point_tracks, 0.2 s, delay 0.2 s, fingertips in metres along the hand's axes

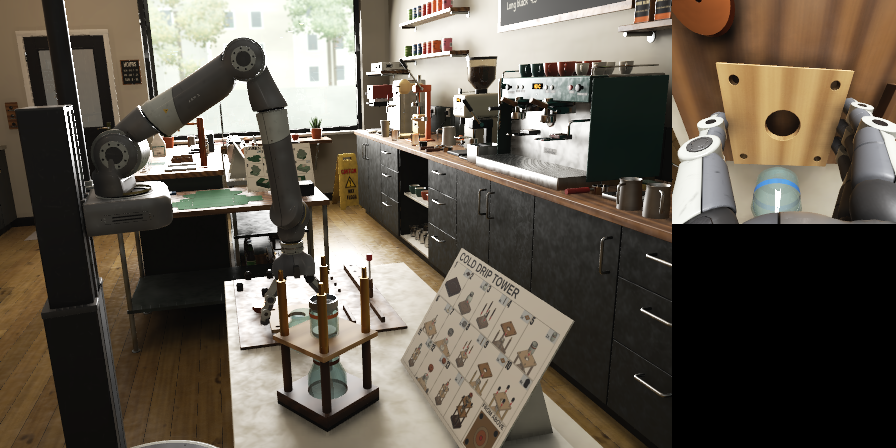R -105 241 1537, 5 97 24, 98 -10 19, 147, tips 0 -88 177, 30 85 181, 0 82 178, -30 82 179. Base. Camera 1427, -4 -97 -25
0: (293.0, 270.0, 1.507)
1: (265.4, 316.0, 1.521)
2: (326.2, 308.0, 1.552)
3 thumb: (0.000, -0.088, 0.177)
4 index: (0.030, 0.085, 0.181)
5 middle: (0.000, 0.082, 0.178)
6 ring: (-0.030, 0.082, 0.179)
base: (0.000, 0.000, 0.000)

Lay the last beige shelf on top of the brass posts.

0: (292.9, 265.9, 1.505)
1: (268.2, 311.6, 1.520)
2: (323.5, 304.3, 1.548)
3 thumb: (0.000, -0.078, 0.181)
4 index: (0.030, 0.083, 0.181)
5 middle: (0.000, 0.074, 0.180)
6 ring: (-0.030, 0.075, 0.180)
